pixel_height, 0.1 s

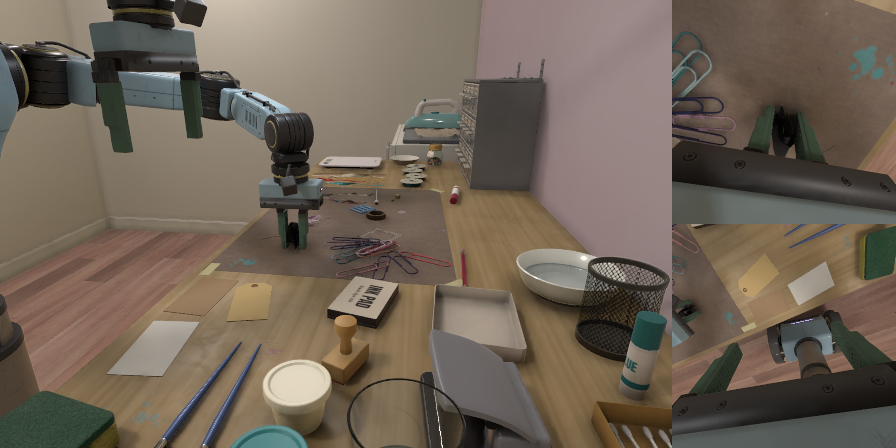R -216 63 523, 0 100 0, -37 0 -93, 110. L -86 299 754, 0 100 0, -99 0 17, 25. Camera 312, -1 33 94, 100 2 0

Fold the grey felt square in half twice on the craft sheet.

L293241013500500500490
